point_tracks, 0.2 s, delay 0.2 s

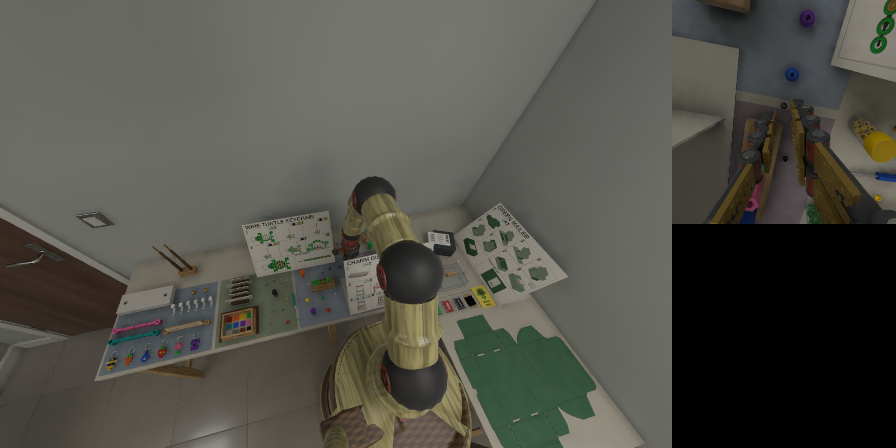R 67 206 1194, 0 61 79, -45 -70 55, 16. Base. Camera 1110, 0 -61 -79
0: (348.5, 249.9, 1.099)
1: (349.2, 264.3, 1.184)
2: (345.9, 258.9, 1.204)
base: (0.000, 0.000, 0.000)

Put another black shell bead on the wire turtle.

0: (348.3, 251.7, 1.109)
1: (349.0, 265.9, 1.194)
2: (345.7, 260.5, 1.214)
